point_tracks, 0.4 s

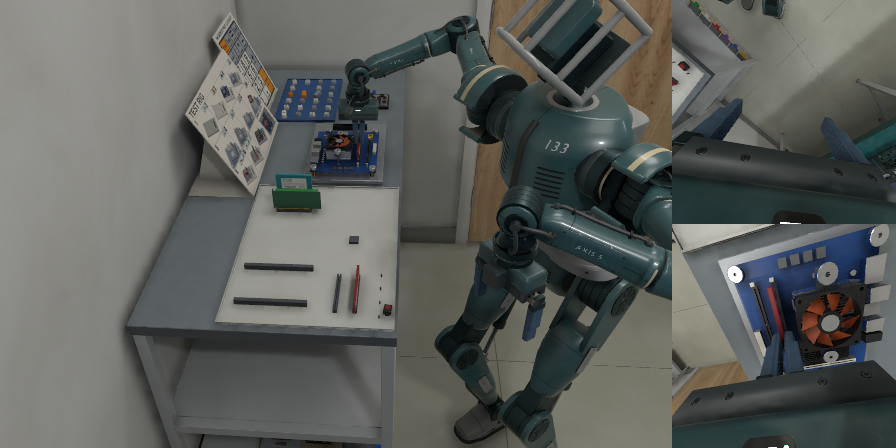R 68 -249 1909, 5 79 61, -100 -2 10, 5. L 283 145 1098, 4 79 62, 50 52 -70, 110. Base. Camera 1916, -4 -79 -62
0: (357.2, 100.9, 1.835)
1: (362.4, 138.0, 1.907)
2: (354.0, 137.9, 1.910)
10: (512.0, 255.4, 1.024)
11: (530.3, 333.8, 1.052)
12: (478.0, 286.6, 1.143)
base: (0.000, 0.000, 0.000)

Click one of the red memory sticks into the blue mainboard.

0: (357.5, 102.6, 1.838)
1: (361.6, 139.6, 1.911)
2: (354.8, 139.5, 1.913)
